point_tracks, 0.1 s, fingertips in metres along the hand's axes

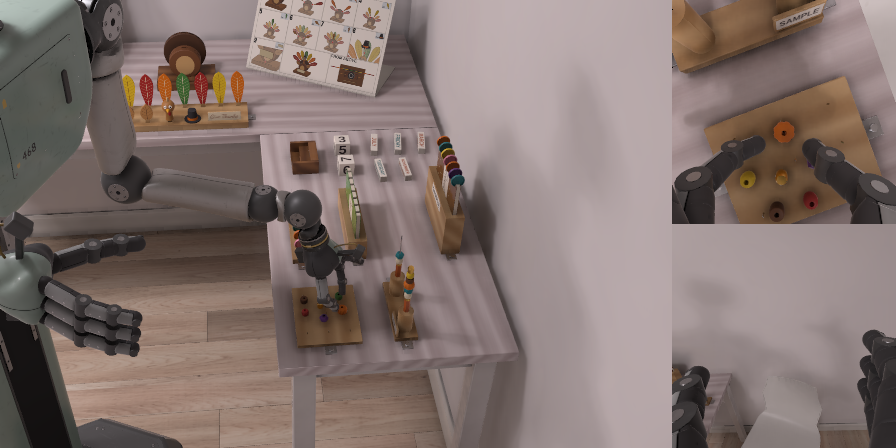R -235 70 966, 97 7 23, 14 63 -77, 126, tips 0 -75 145, 23 74 147, 0 74 147, -23 74 147. L 3 153 1802, 30 78 55, -32 62 -72, 31, tips 0 25 145, 23 -103 129, 0 -24 146, -23 -103 129. Base. Camera 1334, 3 -76 -64
0: (15.8, 279.1, 0.938)
1: (130.7, 243.5, 1.022)
2: (124.4, 331.9, 0.910)
3 thumb: (0.000, -0.075, 0.145)
4 index: (0.023, 0.074, 0.147)
5 middle: (0.000, 0.074, 0.147)
6 ring: (-0.023, 0.074, 0.147)
10: (319.2, 252.1, 1.736)
11: (332.7, 303.8, 1.784)
12: (340.3, 287.2, 1.820)
13 thumb: (0.000, 0.025, 0.145)
14 index: (0.023, -0.103, 0.129)
15 middle: (0.000, -0.024, 0.146)
16 ring: (-0.023, -0.103, 0.129)
base: (0.000, 0.000, 0.000)

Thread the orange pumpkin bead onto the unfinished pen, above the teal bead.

0: (16.0, 279.1, 0.938)
1: (130.9, 243.5, 1.022)
2: (124.6, 331.8, 0.910)
10: (322.2, 258.9, 1.745)
11: (335.6, 310.2, 1.793)
12: (343.2, 293.4, 1.830)
13 thumb: (0.000, 0.026, 0.145)
